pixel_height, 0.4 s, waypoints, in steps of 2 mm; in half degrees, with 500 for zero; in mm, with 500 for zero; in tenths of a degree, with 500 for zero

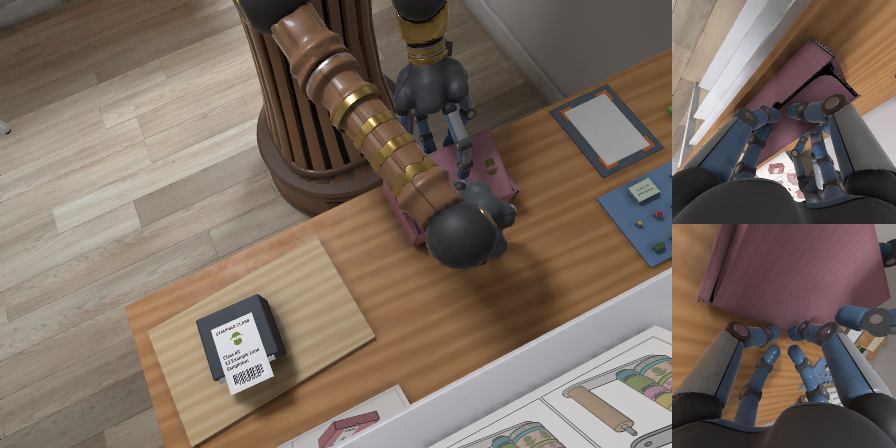R 200 720 261, 30 87 39, 92 -38 12, 24, tips 0 -22 179, 22 0 179, 0 22 179, -22 0 179. L 144 705 401, 20 88 -43, 91 0 41, 31, tips 0 22 175, 14 -8 180, 9 -29 178, -85 0 179. Base. Camera 1601, -7 94 34, 100 7 0

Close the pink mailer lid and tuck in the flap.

R472217440500500500501t500499500i505499503m500500500r500500500 L436148445529500514502t500502501i500500500m499499500r500500500 B500500500
